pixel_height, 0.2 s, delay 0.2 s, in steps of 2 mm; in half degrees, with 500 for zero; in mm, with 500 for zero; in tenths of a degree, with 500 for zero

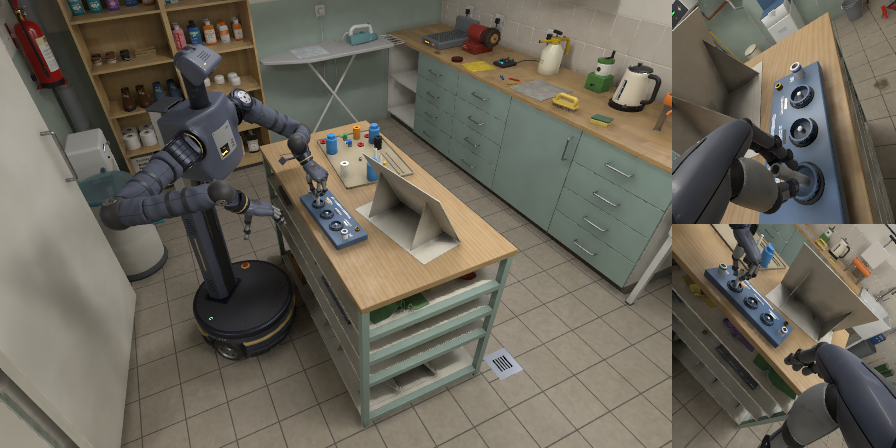R -277 837 1022, 0 100 0, 78 0 63, 96, tips 15 -12 123, 21 106 124, 4 106 125, -13 107 122, -28 104 102. L -129 991 1423, 0 100 -1, -76 1 65, 8, tips 16 -34 124, 25 -55 126, 5 -57 125, -10 -42 56, -22 -42 51. Base. Camera 1930, -3 63 78, 100 5 0

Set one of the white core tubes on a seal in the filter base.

R262227547t500500500 L316190476500500500524t500511500i500485500m500487500r500503503l501503503 B500500500
